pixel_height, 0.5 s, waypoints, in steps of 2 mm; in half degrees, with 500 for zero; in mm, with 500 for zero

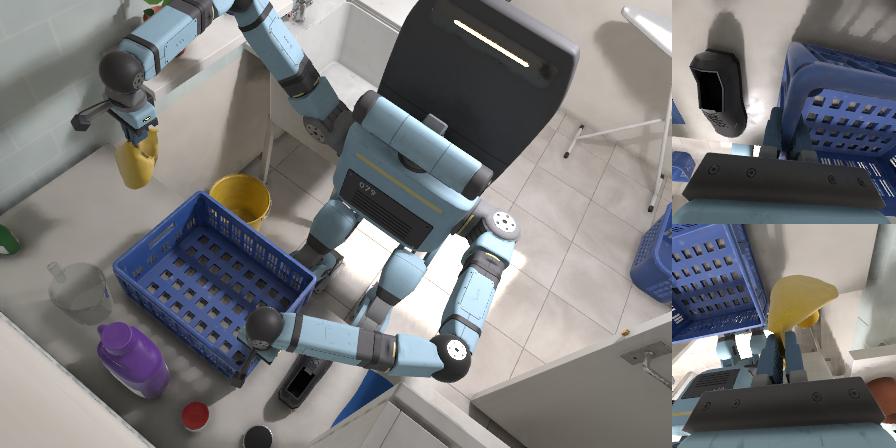R -269 846 684, 0 100 0, -80 -1 60, 8. L 44 1101 301, 0 100 0, -82 0 58, 10. Camera 2107, 17 84 51, 98 -20 0

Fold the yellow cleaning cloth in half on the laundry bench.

R171166629499496499492 L258349503500500500490
